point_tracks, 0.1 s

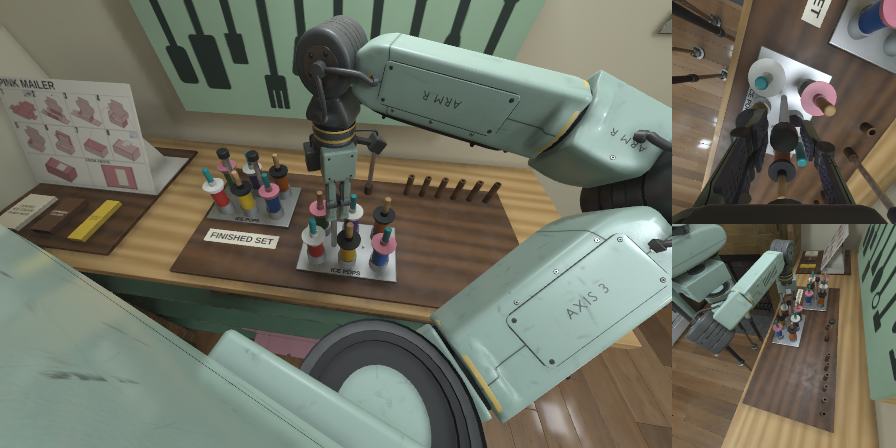R -3 -42 455, 0 62 79, -23 -77 60, 38. Base. Head 26 52. Camera 514, 0 -62 -79
0: (333.1, 151.1, 0.360)
1: (336.8, 213.0, 0.438)
2: (330.3, 192.6, 0.472)
base: (0.000, 0.000, 0.000)
head: (0.454, 0.907)

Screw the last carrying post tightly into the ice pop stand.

0: (333.0, 146.7, 0.354)
1: (336.8, 210.3, 0.431)
2: (330.3, 189.8, 0.466)
